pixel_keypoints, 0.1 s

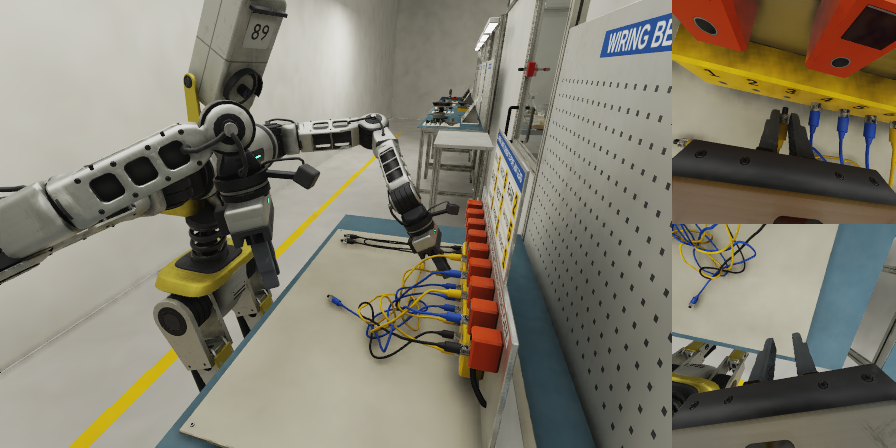R -93 70 531, 19 90 39, 13 37 -92, 24. L 271 116 916, 51 84 17, -30 36 -88, 14. Base. Camera 530, 0 -92 -38

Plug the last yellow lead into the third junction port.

R411455500 L588513500611576507610570494 B500500500
